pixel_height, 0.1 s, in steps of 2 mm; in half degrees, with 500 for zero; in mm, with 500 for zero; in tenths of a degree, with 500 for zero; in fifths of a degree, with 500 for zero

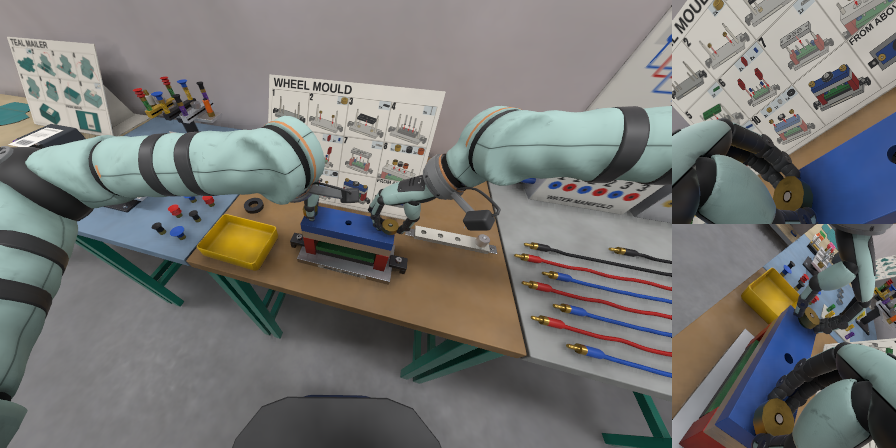R 100 318 261, 1 100 -1, -92 1 40, 23, tips 12 22 104, 20 58 105, 5 58 105. L -48 317 303, 0 100 0, 2 0 -100, 23, tips 14 -22 104, 20 -57 105, 5 -59 105. Base. Head 1 39. Camera 1303, 0 77 64, 100 0 0

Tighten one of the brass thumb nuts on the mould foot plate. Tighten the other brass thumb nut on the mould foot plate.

R390226493500550500485t501509498i500496499m500496499 L310208493501551500485t499491498i500505499m500507498 B500500500 E501500
